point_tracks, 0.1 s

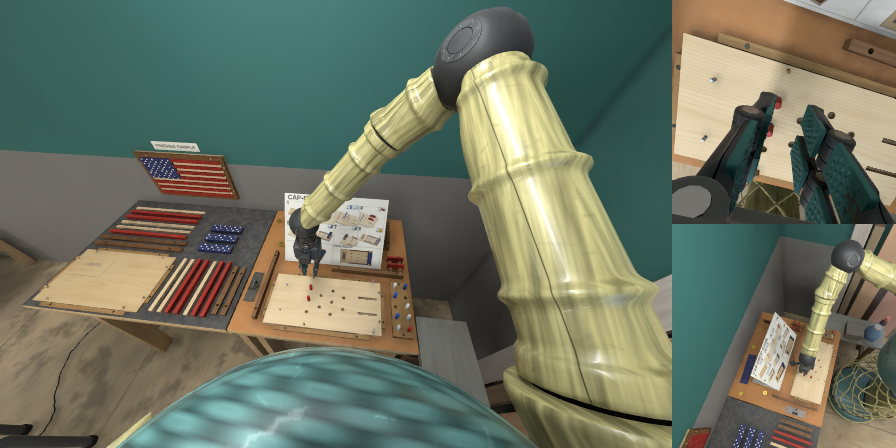R -91 155 800, -1 69 72, 99 9 -7, 26. Base. Camera 1685, 0 -69 -72
0: (306.8, 245.7, 0.713)
1: (303.3, 265.9, 0.801)
2: (316.0, 267.1, 0.798)
base: (0.000, 0.000, 0.000)

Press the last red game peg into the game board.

0: (316.0, 250.3, 0.707)
1: (311.5, 270.1, 0.796)
2: (324.2, 271.3, 0.792)
